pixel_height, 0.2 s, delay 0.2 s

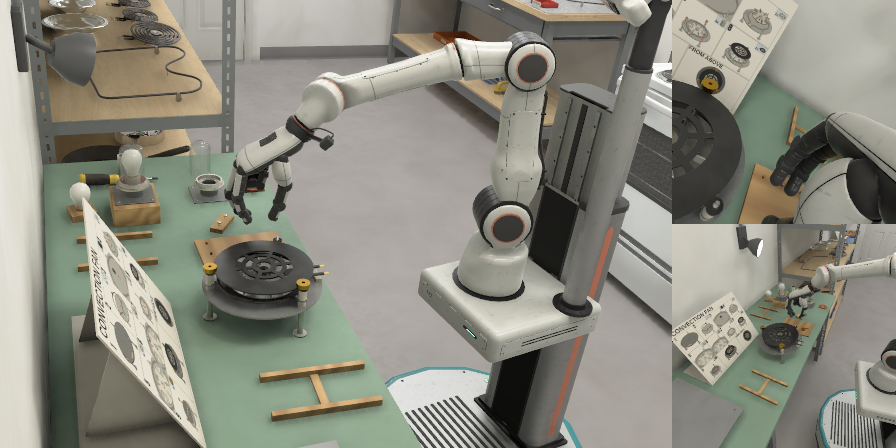R -103 777 1437, 1 100 0, -98 1 -17, 34, tips 21 39 177, 34 94 178, 9 94 178, -14 57 94, -30 55 85. Base. Camera 919, 4 48 88, 100 -8 0

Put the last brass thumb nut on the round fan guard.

R267219103498468499501t500500500i500500500m500500500r500500499l500500500 B500500500
